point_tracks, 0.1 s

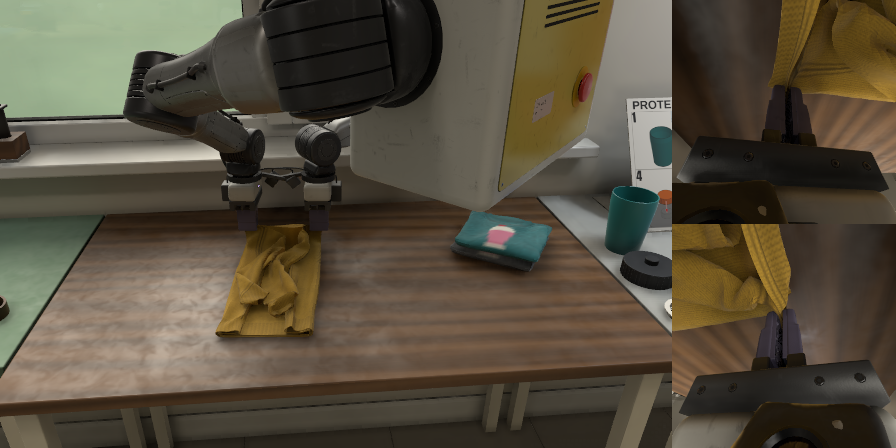R -36 -1 1168, 0 91 42, 4 -42 91, 3. L -188 -1 1169, 0 91 42, -3 42 -90, 4. Base. Camera 584, -1 -89 -46
0: (317.3, 169.4, 1.117)
1: (317.8, 224.9, 1.157)
2: (318.5, 220.2, 1.179)
10: (243.3, 169.5, 1.118)
11: (246.3, 224.9, 1.159)
12: (248.3, 220.2, 1.180)
base: (0.000, 0.000, 0.000)

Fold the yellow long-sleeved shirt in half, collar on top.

0: (316.5, 163.5, 1.097)
1: (317.6, 219.1, 1.142)
2: (318.2, 214.9, 1.160)
10: (241.0, 163.6, 1.098)
11: (245.1, 219.2, 1.144)
12: (246.8, 214.9, 1.162)
